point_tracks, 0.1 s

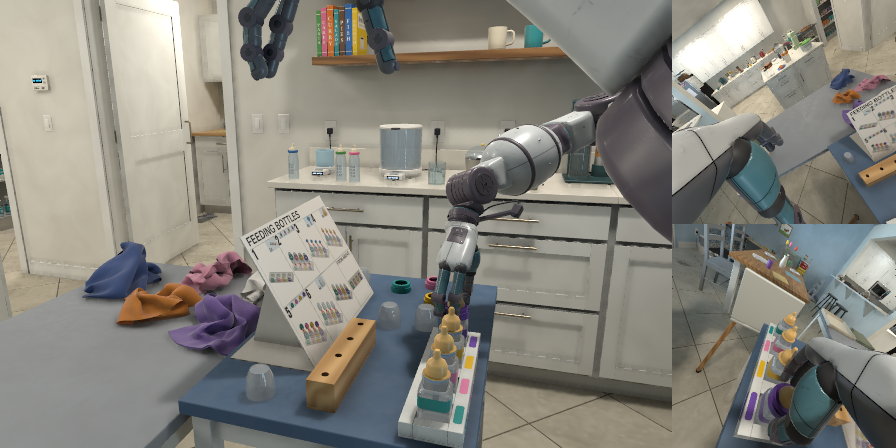R 248 167 1053, 2 97 25, -54 22 -81, 63, tips 21 16 153, 30 100 155, 6 100 154. L -13 -182 575, 2 97 25, 96 5 -28, 119, tips 22 14 152, 30 -130 154, 6 -130 154. Base. Camera 535, -2 -97 -25
0: (459.2, 248.6, 1.023)
1: (463.7, 297.8, 1.087)
2: (449.3, 312.3, 1.019)
3: (0.021, 0.016, 0.153)
4: (0.030, 0.100, 0.155)
5: (0.006, 0.100, 0.154)
10: (320.1, -59.7, 0.545)
11: (384.5, 57.2, 0.555)
12: (265.6, 61.7, 0.595)
13: (0.022, 0.014, 0.152)
14: (0.030, -0.130, 0.154)
15: (0.006, -0.130, 0.154)
base: (0.000, 0.000, 0.000)

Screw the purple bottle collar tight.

0: (458.4, 248.0, 1.024)
1: (456.7, 296.4, 1.093)
2: (456.0, 312.7, 1.014)
3: (0.021, 0.015, 0.153)
10: (319.9, -59.8, 0.545)
11: (384.4, 57.2, 0.555)
12: (265.4, 61.7, 0.594)
